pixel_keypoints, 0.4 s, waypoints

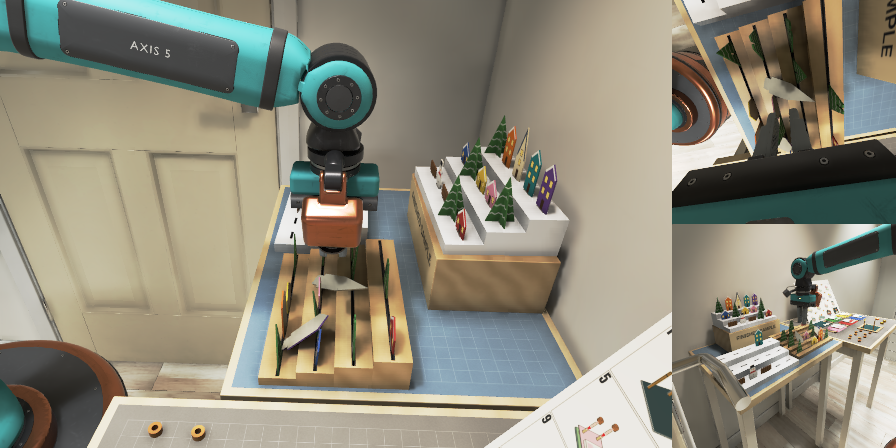R -4 32 625, -2 84 53, 100 4 -1, 16. Camera 475, 2 -85 -53

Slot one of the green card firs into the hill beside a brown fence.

R525492317505618336534619336
